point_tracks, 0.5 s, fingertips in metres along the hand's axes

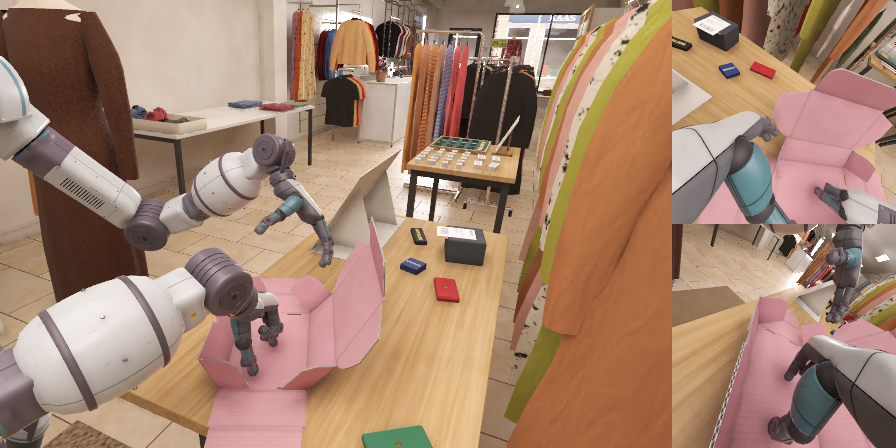R -145 253 833, 9 93 35, 31 -36 88, 42, tips 20 15 153, 21 101 154, 8 54 91. L -97 55 965, -23 86 -46, -82 -43 -39, 119, tips 22 30 142, 30 -146 143, 6 -147 144. Base. Camera 581, 4 -92 -38
0: (252.1, 297.8, 0.791)
1: (254.3, 360.6, 0.806)
2: (269.0, 340.9, 0.860)
3 thumb: (0.020, 0.015, 0.153)
4 index: (0.021, 0.101, 0.154)
5 middle: (0.008, 0.054, 0.091)
10: (306.3, 203.2, 1.020)
11: (266.1, 234.2, 0.937)
12: (317.9, 258.7, 0.992)
13 thumb: (0.022, 0.030, 0.142)
14 index: (0.030, -0.146, 0.143)
15 middle: (0.006, -0.147, 0.144)
base: (0.000, 0.000, 0.000)

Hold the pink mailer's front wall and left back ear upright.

0: (252.5, 302.6, 0.794)
1: (253.5, 366.1, 0.806)
2: (269.4, 344.7, 0.866)
3 thumb: (0.022, 0.011, 0.153)
4 index: (0.022, 0.104, 0.155)
10: (302.5, 214.1, 1.004)
11: (261.7, 246.8, 0.921)
12: (314.5, 270.8, 0.976)
13 thumb: (0.022, 0.033, 0.141)
14 index: (0.030, -0.149, 0.141)
15 middle: (0.005, -0.149, 0.142)
